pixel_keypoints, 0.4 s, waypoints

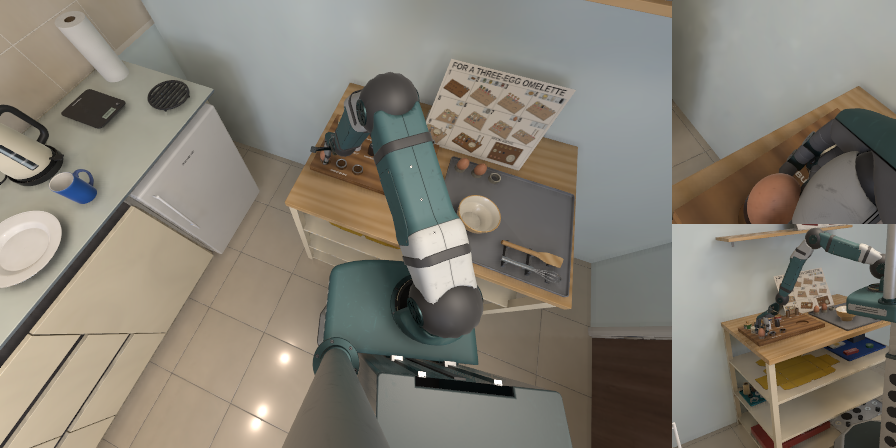R -41 -274 992, -27 37 89, 2 -92 39, 35, tips 15 13 124, 15 81 125, 6 43 74. Base. Camera 1727, 0 -39 -92

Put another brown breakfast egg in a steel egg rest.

R502354459493398462494377467t500500500i500500500m500500500 B500500500
